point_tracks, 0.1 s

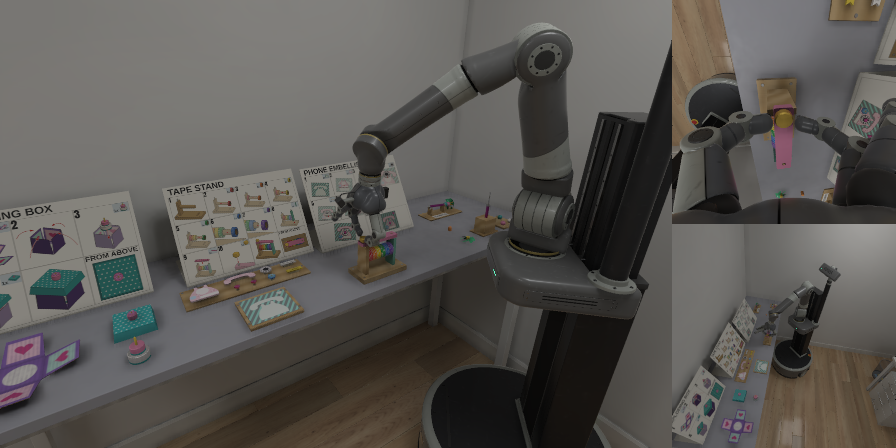R 81 41 1060, -5 87 50, -47 -46 76, 26, tips 0 -26 157, 30 124 157, 0 24 160, -30 124 158. Base. Camera 583, -1 -92 -39
0: (366.3, 200.2, 1.001)
1: (366.9, 241.0, 1.043)
2: (358.5, 233.3, 1.078)
3: (0.000, -0.026, 0.157)
4: (0.030, 0.124, 0.157)
5: (0.000, 0.024, 0.160)
6: (-0.030, 0.124, 0.158)
base: (0.000, 0.000, 0.000)

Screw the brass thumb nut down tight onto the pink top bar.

0: (366.6, 200.0, 1.000)
1: (366.2, 240.0, 1.046)
2: (359.7, 233.8, 1.074)
3: (0.000, -0.021, 0.157)
4: (0.030, 0.124, 0.158)
5: (0.000, 0.018, 0.160)
6: (-0.030, 0.125, 0.157)
